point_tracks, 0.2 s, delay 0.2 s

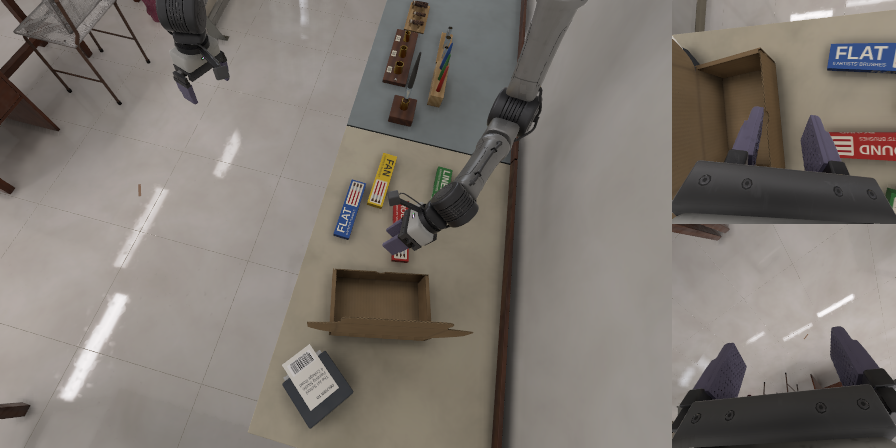R -311 -335 832, -6 47 88, -58 70 -41, 94. L 137 38 834, -64 45 62, 27 -62 73, 44. Base. Camera 923, 4 -41 -91
0: (189.7, 36.3, 0.726)
1: (222.2, 71.0, 0.855)
2: (187.2, 96.4, 0.808)
10: (432.7, 215.5, 0.760)
11: (394.0, 230.3, 0.857)
12: (390.1, 247.8, 0.810)
base: (0.000, 0.000, 0.000)

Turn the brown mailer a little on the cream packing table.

0: (190.8, 36.9, 0.725)
1: (222.5, 70.7, 0.855)
2: (187.6, 96.4, 0.809)
10: (460.2, 255.9, 0.762)
11: (412.5, 256.6, 0.849)
12: (413.3, 275.5, 0.828)
